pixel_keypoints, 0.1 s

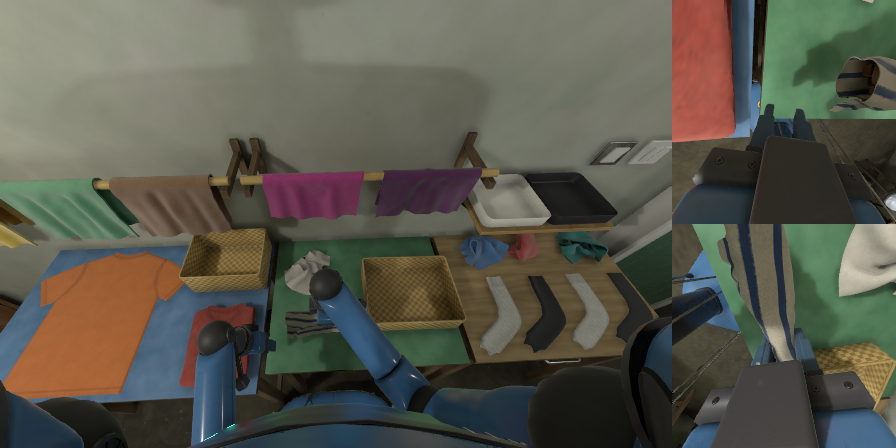R -25 275 763, -1 61 79, -4 -79 61, 30. L -201 354 744, 25 48 84, 97 -17 -19, 29. Base. Head -3 52. Camera 1684, 0 -62 -78

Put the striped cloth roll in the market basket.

R499609505500642510499620502 L407675500 B500500500
